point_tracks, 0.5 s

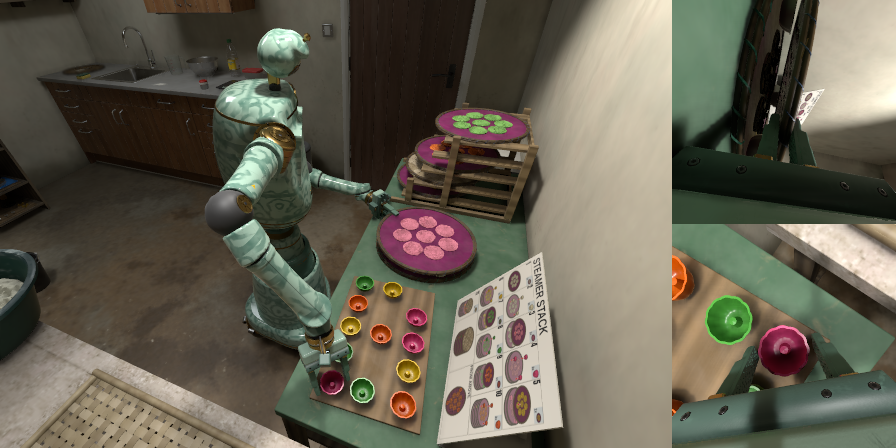R -11 393 797, 20 94 28, -90 29 -32, 70. L 238 -33 1283, 58 52 -63, -2 -76 -65, 14. Base. Camera 837, -4 -78 -62
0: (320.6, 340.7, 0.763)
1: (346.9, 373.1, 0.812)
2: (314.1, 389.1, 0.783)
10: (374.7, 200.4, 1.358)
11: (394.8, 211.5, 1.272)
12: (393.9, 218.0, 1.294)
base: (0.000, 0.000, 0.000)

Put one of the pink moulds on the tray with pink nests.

0: (320.7, 340.9, 0.764)
1: (341.5, 376.0, 0.807)
2: (320.1, 386.4, 0.788)
10: (374.8, 200.0, 1.357)
11: (395.1, 209.4, 1.265)
12: (393.7, 219.4, 1.299)
